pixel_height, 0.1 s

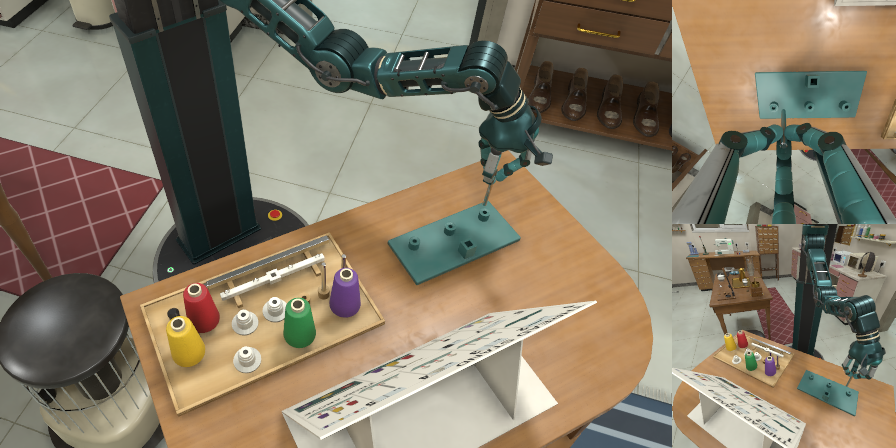R 306 784 766, -1 100 0, -100 -1 7, 3, tips 0 -11 152, 8 5 152, -8 5 152. Camera 950, 1 77 63, 100 -1 0

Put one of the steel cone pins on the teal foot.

R495176137500500499497t500507496i492495496m508495496
